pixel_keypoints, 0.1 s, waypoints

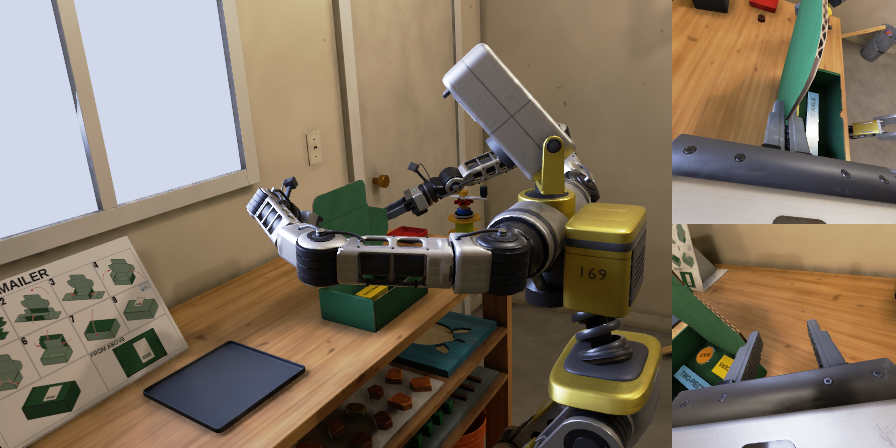R 140 -26 1604, -88 45 17, 4 -28 96, 55. L -37 27 1365, 56 32 76, 79 9 -61, 2. Base. Camera 622, -10 -95 -29

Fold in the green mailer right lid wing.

R591459487552493485551482490 L454490501487515503481515499 B500500500
